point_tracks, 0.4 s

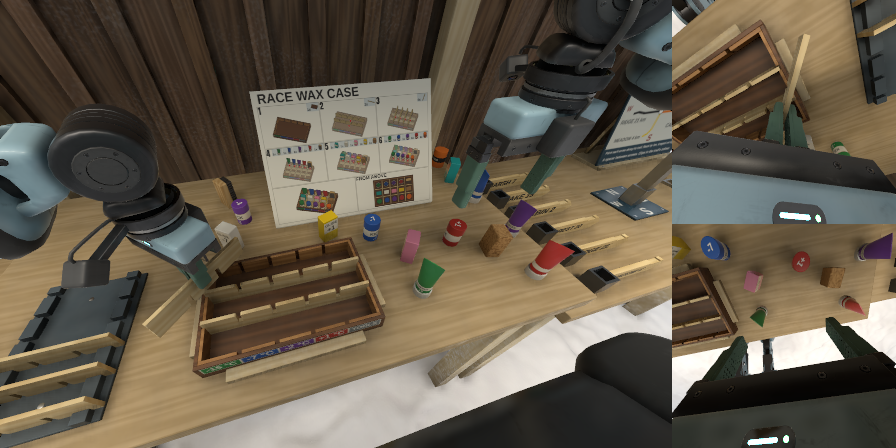R 231 -48 346, 0 71 71, 96 -19 19, 110. L -210 82 370, -1 71 70, -90 -31 30, 5. Base. Head -16 45. Camera 426, 0 -71 -71
0: (549.3, 99.9, 0.261)
1: (457.3, 197.1, 0.333)
2: (533.4, 182.3, 0.358)
10: (158.3, 220.3, 0.286)
11: (191.9, 273.5, 0.374)
12: (203.8, 279.6, 0.367)
base: (0.000, 0.000, 0.000)
head: (-0.271, 0.784)

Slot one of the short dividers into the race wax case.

0: (549.0, 100.0, 0.261)
1: (457.1, 197.3, 0.333)
2: (533.3, 182.4, 0.358)
10: (257.0, 206.2, 0.299)
11: (267.5, 263.1, 0.384)
12: (280.0, 263.7, 0.384)
